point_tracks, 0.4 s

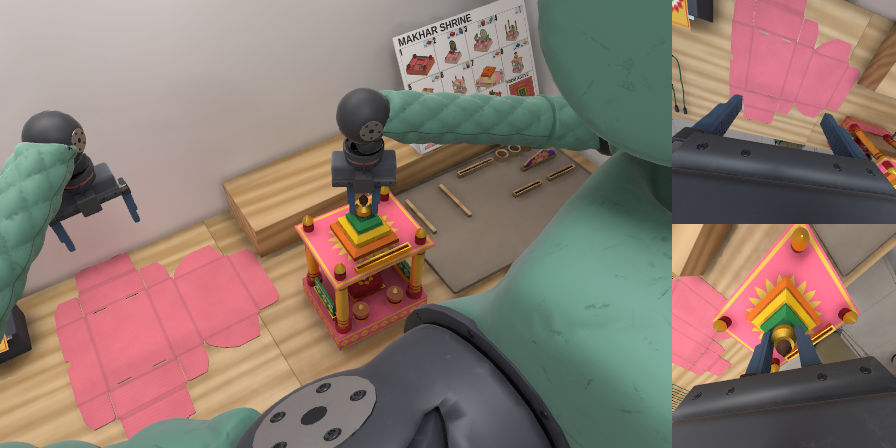R 52 -33 1022, 4 67 74, 100 -1 -4, 31. L -426 9 994, 4 67 74, 83 -44 35, 110. Base. Camera 1043, -4 -67 -74
0: (362.6, 157.1, 0.933)
1: (349.1, 205.9, 1.023)
2: (376.2, 205.5, 1.021)
10: (75.7, 180.0, 0.905)
11: (135.6, 212.8, 1.016)
12: (65.9, 244.0, 0.971)
base: (0.000, 0.000, 0.000)

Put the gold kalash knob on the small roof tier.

0: (362.8, 158.3, 0.935)
1: (358.7, 204.4, 1.028)
2: (367.0, 209.1, 1.019)
10: (75.8, 180.1, 0.905)
11: (135.6, 212.9, 1.016)
12: (65.8, 244.1, 0.971)
